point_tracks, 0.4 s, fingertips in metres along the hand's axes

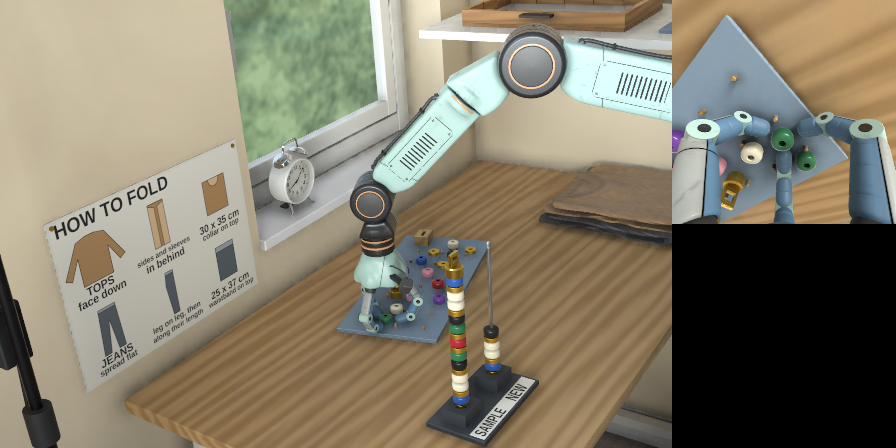R 91 181 1592, 11 91 40, -99 8 9, 34, tips 0 -25 132, 22 12 132, -22 13 132. Base. Camera 817, -10 -91 -40
0: (379.0, 263.7, 1.545)
1: (399.6, 321.4, 1.590)
2: (370.0, 323.4, 1.595)
3 thumb: (0.000, -0.025, 0.132)
4 index: (0.022, 0.012, 0.132)
5 middle: (-0.022, 0.013, 0.132)
base: (0.000, 0.000, 0.000)

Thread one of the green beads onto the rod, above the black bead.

0: (379.0, 264.3, 1.545)
1: (396.9, 322.2, 1.591)
2: (373.0, 323.8, 1.595)
3 thumb: (0.000, -0.019, 0.133)
4 index: (0.016, 0.010, 0.133)
5 middle: (-0.017, 0.010, 0.133)
